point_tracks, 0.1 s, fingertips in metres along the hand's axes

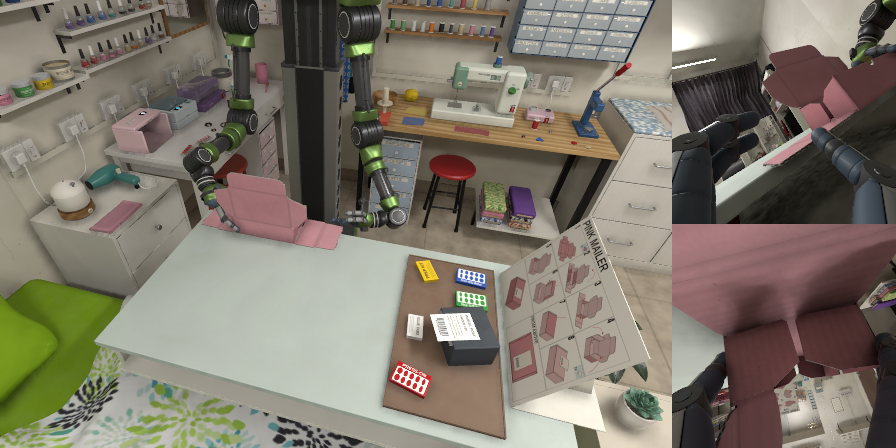R -320 -31 1310, 74 59 34, 28 -72 64, 126, tips 0 -60 149, 12 89 139, -12 93 137. L 20 -19 1331, -70 -4 -72, -71 17 68, 51, tips 0 36 145, 12 -32 147, -12 -32 147. Base. Camera 1156, 2 -78 -63
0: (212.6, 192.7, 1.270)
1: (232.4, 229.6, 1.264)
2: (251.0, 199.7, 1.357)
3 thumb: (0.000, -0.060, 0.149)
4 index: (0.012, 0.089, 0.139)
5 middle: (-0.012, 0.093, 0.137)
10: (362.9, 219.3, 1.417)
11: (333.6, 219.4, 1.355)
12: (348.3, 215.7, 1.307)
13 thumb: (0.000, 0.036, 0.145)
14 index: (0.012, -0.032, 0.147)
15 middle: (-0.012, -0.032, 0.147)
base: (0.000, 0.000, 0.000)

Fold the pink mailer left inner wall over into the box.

0: (213.3, 193.5, 1.274)
1: (233.4, 229.4, 1.270)
2: (251.0, 201.3, 1.358)
3 thumb: (0.000, -0.048, 0.151)
4 index: (0.012, 0.083, 0.143)
5 middle: (-0.011, 0.077, 0.146)
10: (358.6, 220.3, 1.450)
11: (335.3, 223.8, 1.363)
12: (353.1, 225.3, 1.329)
13 thumb: (0.000, 0.035, 0.145)
14 index: (0.012, -0.033, 0.147)
15 middle: (-0.012, -0.033, 0.147)
